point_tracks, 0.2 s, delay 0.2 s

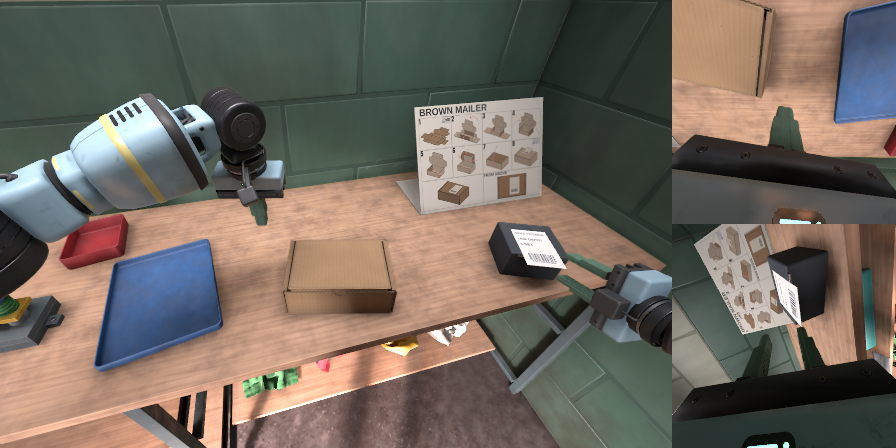R 433 84 524, -16 -38 91, -3 93 38, 36. L -147 -12 561, -1 67 75, -100 1 -2, 0. Base. Head 0 40. Camera 525, 0 -77 -64
0: (645.6, 311.8, 0.415)
1: (575.5, 255.2, 0.514)
2: (565.2, 281.8, 0.535)
10: (246.7, 167.6, 0.471)
11: (255.4, 217.0, 0.561)
12: (265.6, 216.9, 0.561)
base: (0.000, 0.000, 0.000)
head: (0.001, 0.699)

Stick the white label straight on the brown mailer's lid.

0: (634.9, 311.3, 0.434)
1: (569.7, 257.7, 0.534)
2: (560.6, 281.9, 0.554)
10: (246.9, 167.8, 0.472)
11: (255.6, 217.1, 0.561)
12: (265.8, 217.0, 0.561)
head: (0.003, 0.699)
